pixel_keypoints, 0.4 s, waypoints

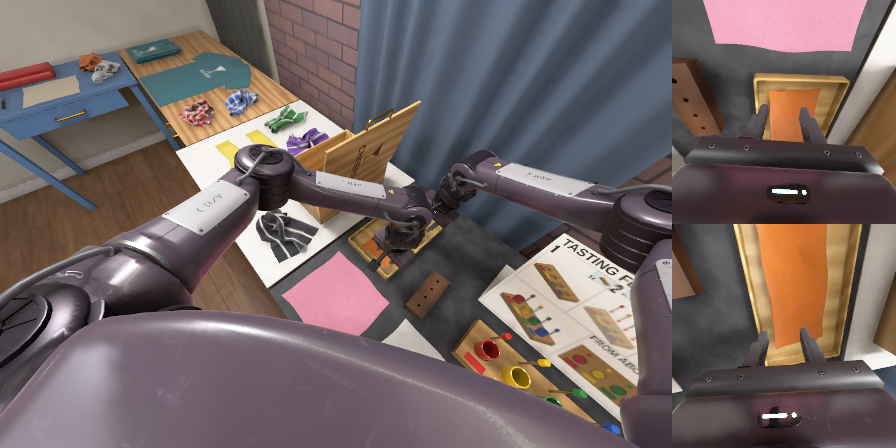R 298 -4 763, -10 44 89, -63 -72 28, 45. L 157 94 700, 3 34 94, -63 -72 28, 45. Base. Camera 752, 0 -55 -84

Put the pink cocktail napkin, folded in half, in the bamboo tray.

R564502439561541436547520447 L514562440505570443519595430 B500500500
